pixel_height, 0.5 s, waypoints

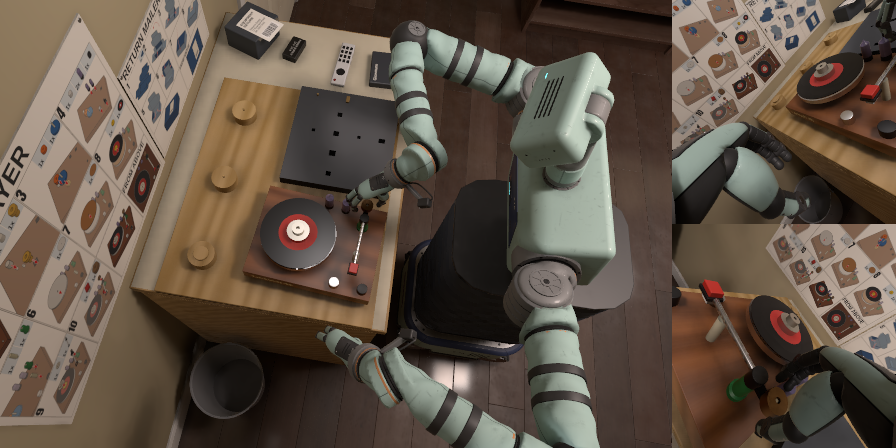R 115 975 459, -1 100 0, -99 -1 -11, 43, tips 12 11 105, 20 67 105, 5 67 106. L 52 932 138, 6 99 12, 88 0 -47, 38, tips 12 -14 104, 18 -64 105, 3 -65 105. Base. Camera 1095, 4 92 39, 100 -4 0

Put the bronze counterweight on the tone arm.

R367201136500500500501t500500500i500501500m500501500 L341342163500500500501t500500500i500500500m500500500 B500500500
